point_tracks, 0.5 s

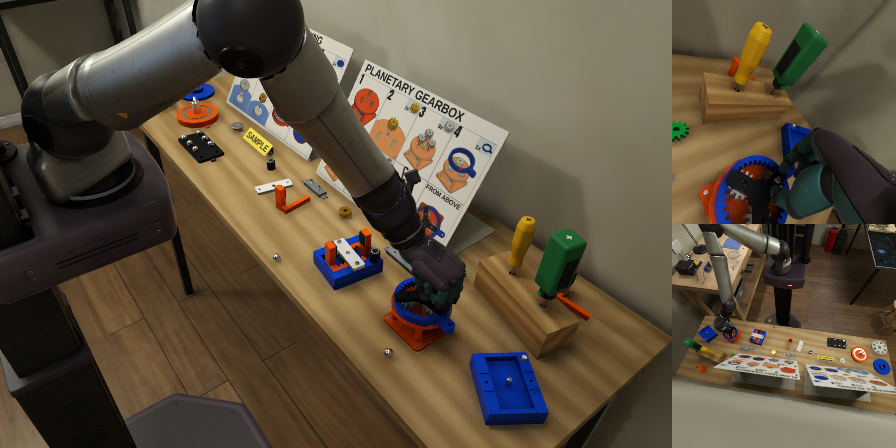R 167 124 893, -1 77 64, 91 27 -32, 8, tips 15 31 124, 15 64 125, 7 44 74, -10 40 66, -22 39 59. Base. Camera 762, 0 -77 -64
0: (443.7, 243.9, 0.816)
1: (426.0, 293.8, 0.897)
2: (441.9, 299.0, 0.888)
3: (0.015, 0.031, 0.124)
4: (0.015, 0.064, 0.125)
5: (0.007, 0.044, 0.074)
6: (-0.010, 0.040, 0.066)
7: (-0.022, 0.039, 0.059)
base: (0.000, 0.000, 0.000)

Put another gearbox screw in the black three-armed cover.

0: (442.9, 222.1, 0.811)
1: (425.3, 274.3, 0.892)
2: (441.0, 279.3, 0.884)
4: (0.015, 0.063, 0.125)
6: (-0.010, 0.041, 0.065)
